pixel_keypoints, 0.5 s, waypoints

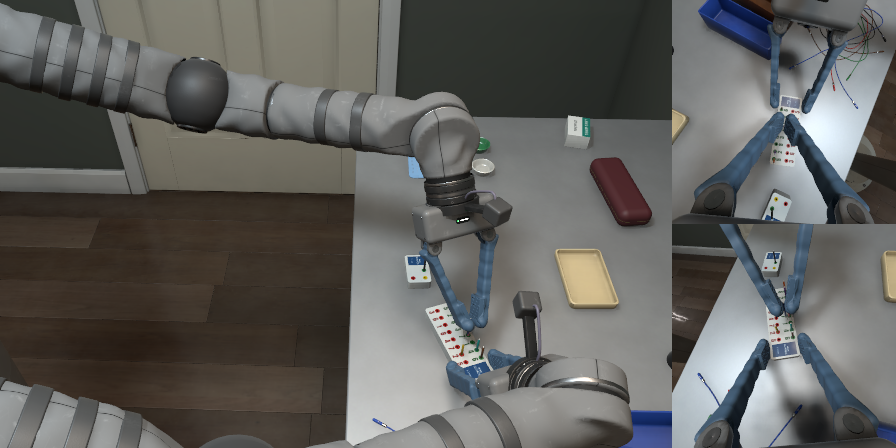R 185 190 883, -19 7 98, 95 -22 21, 44. L 178 125 893, 19 96 20, -95 23 -22, 1. Camera 779, -1 -71 -70

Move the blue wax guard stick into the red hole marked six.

R680741506619728506656711504 L593487537601616536612610535
